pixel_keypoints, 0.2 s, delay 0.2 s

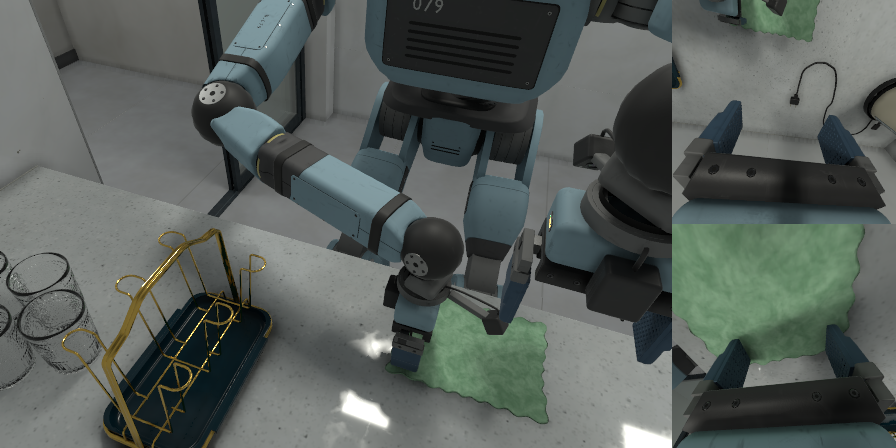R 114 159 676, -2 75 67, -34 62 -70, 94. L 196 75 373, -3 74 67, 94 25 -25, 94. Camera 582, 3 -74 -67

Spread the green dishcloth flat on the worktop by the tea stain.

R592542468589586475571680467 L808468499815670500667606500
